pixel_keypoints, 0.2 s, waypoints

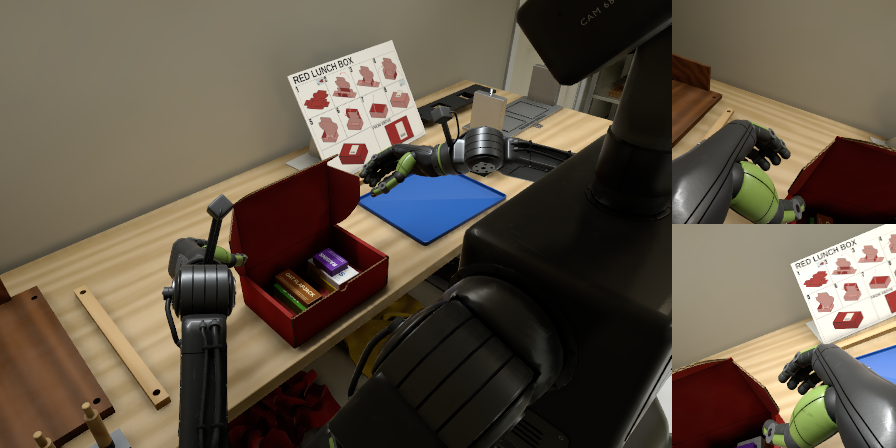R 70 -81 973, -79 59 17, -25 -56 79, 47, tips 15 16 124, 21 78 125, 4 78 125, -13 78 122, -27 80 109. L -182 48 804, 34 2 94, 92 22 -34, 47, tips 15 -16 124, 21 -77 126, 4 -78 125, -12 -78 121, -27 -80 109. Base. Camera 1482, -3 -81 -58

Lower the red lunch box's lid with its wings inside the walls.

R575371520538445511523422508t500500500i500500500m500500500r500500500l500500500 L328532521398546507371528514t500501500i500500500m500500500r500500500l500501500 B500500500
